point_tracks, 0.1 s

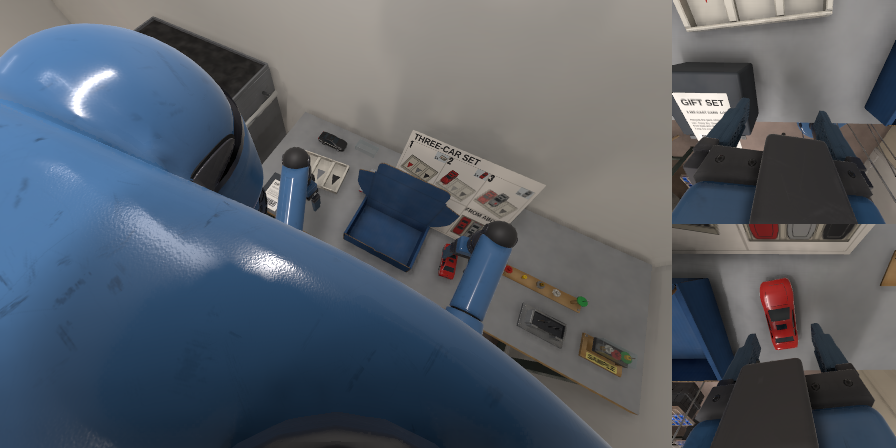R 409 113 823, 0 38 93, 95 30 -13, 74. L -110 -91 889, 0 38 93, 77 59 -24, 94. Base. Camera 887, 0 -38 -93
0: (476.1, 246.5, 0.712)
1: (443.1, 252.4, 0.829)
2: (471.4, 261.4, 0.817)
10: (300.3, 179.9, 0.778)
11: (316.6, 206.7, 0.876)
12: (293.2, 189.0, 0.903)
base: (0.000, 0.000, 0.000)

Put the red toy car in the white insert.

0: (470.4, 248.1, 0.738)
1: (439.3, 253.4, 0.855)
2: (466.5, 262.5, 0.843)
